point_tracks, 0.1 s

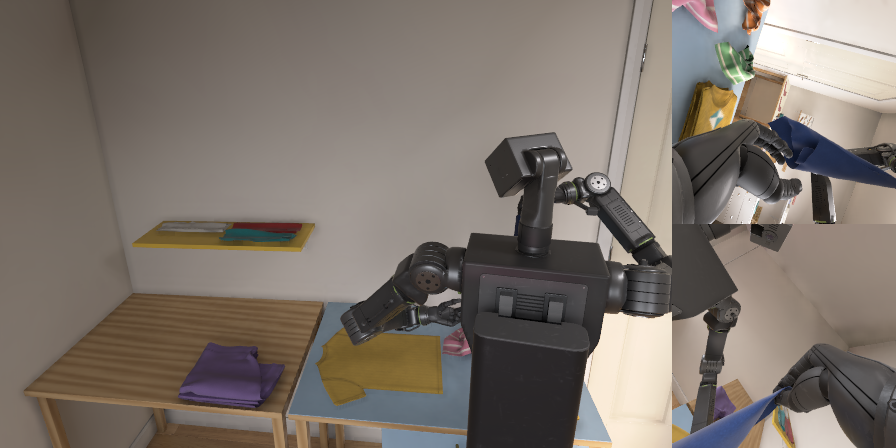R 524 -30 1360, -66 66 37, -75 -54 -38, 0, tips 8 35 104, 15 39 104, 3 41 106, -11 38 102, -24 40 92. L 393 246 1505, 54 -50 -68, -84 -42 -35, 26, tips 13 -20 105, 20 -59 106, 5 -58 106, -8 -34 56, -18 -33 50. Base. Camera 1906, -5 -93 -36
0: (557.9, 182.8, 1.316)
1: (524.6, 214.3, 1.364)
2: (520.2, 210.4, 1.357)
3: (0.008, 0.035, 0.104)
4: (0.015, 0.039, 0.104)
5: (0.003, 0.041, 0.106)
6: (-0.011, 0.038, 0.102)
7: (-0.024, 0.040, 0.092)
10: (435.7, 316.7, 1.587)
11: (456.5, 299.8, 1.497)
12: (467.6, 305.2, 1.514)
13: (0.013, -0.020, 0.105)
14: (0.020, -0.059, 0.106)
15: (0.005, -0.058, 0.106)
16: (-0.008, -0.034, 0.056)
17: (-0.018, -0.033, 0.050)
base: (0.000, 0.000, 0.000)

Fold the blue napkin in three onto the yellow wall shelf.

0: (557.8, 182.8, 1.316)
1: (524.5, 214.3, 1.364)
2: (520.2, 210.4, 1.357)
3: (0.014, 0.052, 0.097)
4: (0.017, 0.031, 0.100)
5: (0.004, 0.035, 0.102)
10: (443.0, 320.8, 1.577)
11: (462.3, 299.0, 1.497)
12: (474.0, 305.5, 1.508)
13: (0.012, -0.020, 0.105)
14: (0.019, -0.058, 0.105)
